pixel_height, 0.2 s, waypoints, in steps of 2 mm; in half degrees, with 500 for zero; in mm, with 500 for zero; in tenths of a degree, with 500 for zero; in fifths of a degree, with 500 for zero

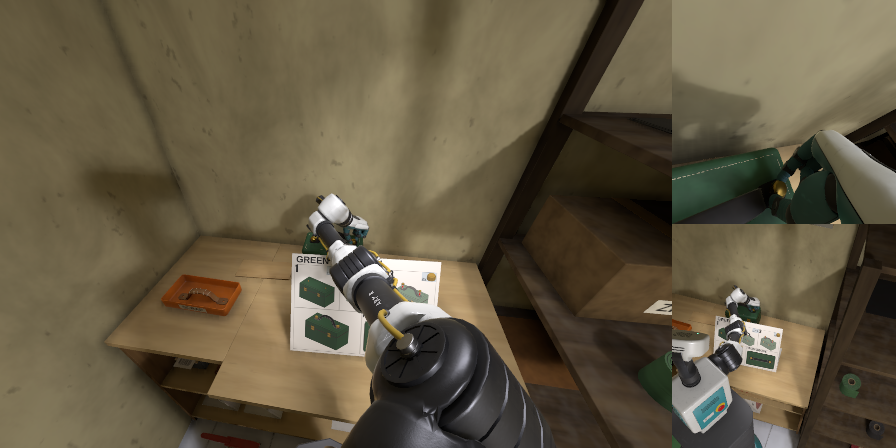R 66 624 729, 1 100 0, 80 0 60, 6, tips 15 32 124, 16 61 124, 6 45 63, -10 42 56, -22 42 51. Base. Head -54 37. Camera 1568, 0 60 80, 100 0 0

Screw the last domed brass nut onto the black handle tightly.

R353239472500499500494t501506499i500496499m500500500r500500500l501500500 B500500500
